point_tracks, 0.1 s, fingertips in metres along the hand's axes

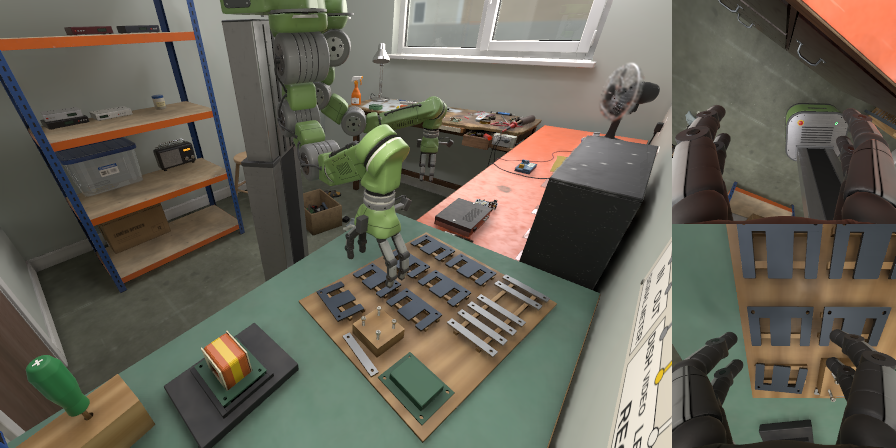R 86 87 688, 2 85 53, 62 41 -67, 103, tips 18 -60 146, 18 60 147, -18 60 147, -18 -59 147. L 380 -223 1326, 3 84 54, -21 53 -82, 126, tips 18 74 147, 18 -74 147, -18 -74 147, -18 74 147. Base. Camera 1378, -3 -84 -54
0: (377.0, 215.4, 0.624)
1: (355.3, 249.5, 0.729)
2: (395.1, 277.2, 0.647)
3 thumb: (0.018, -0.060, 0.146)
4 index: (0.018, 0.060, 0.147)
5 middle: (-0.018, 0.060, 0.147)
6 ring: (-0.018, -0.059, 0.147)
10: (428.6, 142.3, 1.261)
11: (425.4, 177.3, 1.266)
12: (424.4, 163.7, 1.386)
13 thumb: (0.018, 0.074, 0.147)
14 index: (0.018, -0.074, 0.147)
15 middle: (-0.018, -0.074, 0.147)
16 ring: (-0.018, 0.074, 0.147)
base: (0.000, 0.000, 0.000)

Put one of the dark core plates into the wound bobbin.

0: (396.8, 207.7, 0.659)
1: (374.0, 240.8, 0.765)
2: (413.4, 266.5, 0.682)
6 ring: (-0.018, -0.060, 0.147)
10: (428.6, 142.3, 1.261)
11: (425.4, 177.3, 1.265)
12: (424.4, 163.7, 1.385)
